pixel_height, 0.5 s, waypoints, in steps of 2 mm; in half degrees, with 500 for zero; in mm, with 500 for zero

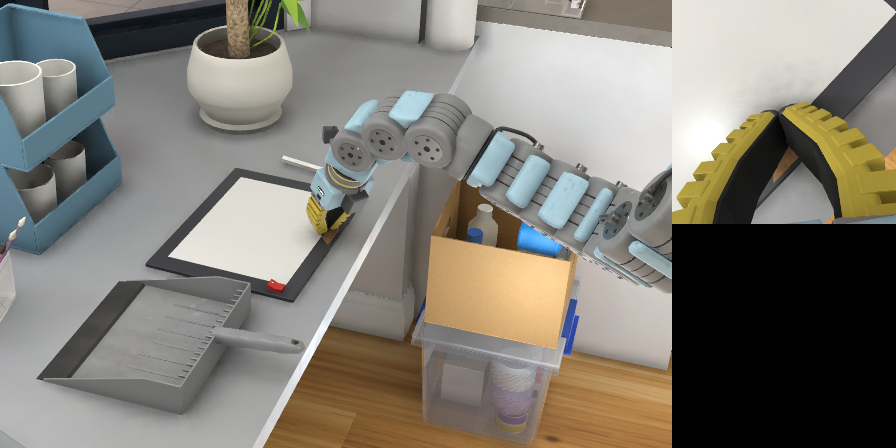R 2 975 1536, -25 90 35, 81 0 58, 0. Camera 1826, 1 54 84, 100 -2 0

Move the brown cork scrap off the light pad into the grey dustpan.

R320218431500500500501
